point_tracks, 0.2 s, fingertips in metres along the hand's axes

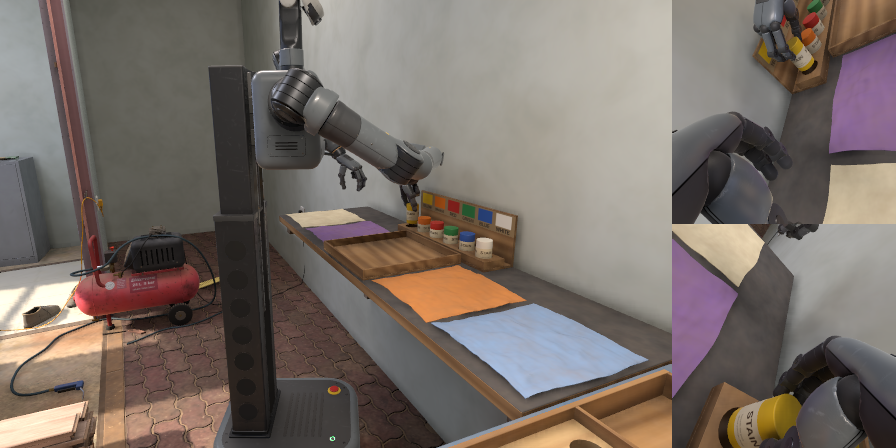R 274 -65 1502, 28 93 26, -11 -24 97, 36, tips 17 20 123, 26 73 125, 6 72 124, -14 43 56. L 65 -156 1739, 7 94 33, -88 -10 47, 54, tips 17 -12 124, 27 -82 125, 6 -82 125, -13 -40 67. Base. Camera 1218, -1 -97 -25
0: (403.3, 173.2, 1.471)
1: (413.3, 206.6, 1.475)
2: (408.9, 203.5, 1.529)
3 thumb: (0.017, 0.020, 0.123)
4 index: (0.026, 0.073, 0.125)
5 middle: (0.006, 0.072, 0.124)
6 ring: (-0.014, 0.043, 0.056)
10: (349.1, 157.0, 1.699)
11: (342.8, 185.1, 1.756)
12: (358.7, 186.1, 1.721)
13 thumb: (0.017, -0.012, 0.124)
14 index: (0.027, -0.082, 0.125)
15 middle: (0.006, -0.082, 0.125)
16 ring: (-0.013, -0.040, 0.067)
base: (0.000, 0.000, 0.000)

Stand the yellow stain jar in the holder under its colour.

0: (403.2, 173.7, 1.471)
1: (412.7, 206.6, 1.482)
2: (409.4, 204.3, 1.522)
3 thumb: (0.018, 0.038, 0.120)
4 index: (0.025, 0.063, 0.123)
5 middle: (0.006, 0.063, 0.121)
6 ring: (-0.013, 0.043, 0.056)
10: (349.0, 156.9, 1.699)
11: (342.8, 185.0, 1.756)
12: (358.6, 186.1, 1.721)
14 index: (0.027, -0.083, 0.125)
